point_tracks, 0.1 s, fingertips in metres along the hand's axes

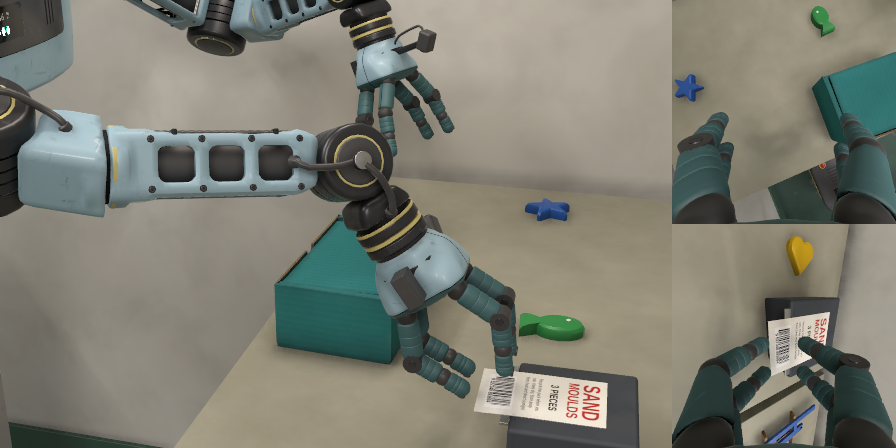R 133 126 907, 56 81 18, 79 -46 -41, 29, tips 19 -23 131, 19 22 132, -19 22 132, -19 -23 131. L 98 -116 1342, 33 94 10, -63 30 -72, 112, tips 19 66 131, 19 -66 131, -19 -66 131, -19 66 131. Base. Camera 1346, -1 -92 -38
0: (408.6, 255.4, 0.886)
1: (458.6, 371.9, 0.917)
2: (504.1, 350.3, 0.897)
3 thumb: (0.019, -0.023, 0.131)
4 index: (0.019, 0.022, 0.132)
5 middle: (-0.019, 0.022, 0.132)
6 ring: (-0.019, -0.023, 0.131)
10: (378.5, 52.1, 1.331)
11: (378.4, 149.2, 1.295)
12: (435.2, 126.0, 1.389)
13 thumb: (0.019, 0.066, 0.131)
14 index: (0.019, -0.066, 0.131)
15 middle: (-0.019, -0.066, 0.131)
16 ring: (-0.019, 0.066, 0.131)
base: (0.000, 0.000, 0.000)

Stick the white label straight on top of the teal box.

0: (415.7, 275.0, 0.892)
1: (465.0, 390.3, 0.923)
2: (510.4, 369.5, 0.902)
6 ring: (-0.019, -0.022, 0.131)
10: (378.6, 52.3, 1.331)
11: (378.5, 149.3, 1.295)
12: (435.3, 126.2, 1.390)
